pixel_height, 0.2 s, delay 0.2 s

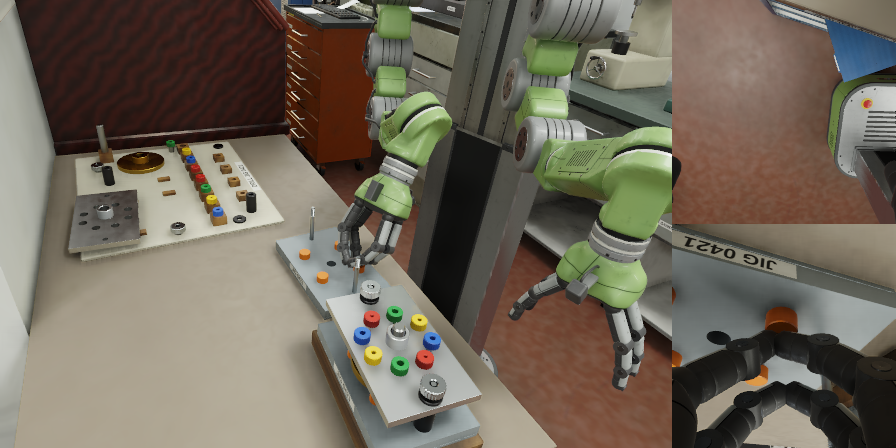R 66 467 632, -37 86 -37, 73 2 -68, 0, tips 18 -9 147, 18 1 143, -18 6 146, -18 -4 147. L 352 446 451, 0 100 0, -64 0 77, 126, tips 18 74 147, 18 -74 147, -18 -74 147, -18 74 147. Base. Camera 520, 4 53 84, 100 -7 0

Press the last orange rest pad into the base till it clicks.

R354257052502500500500t501511494i500490496m500485492r500514491 L569339072500500500500 B500500500
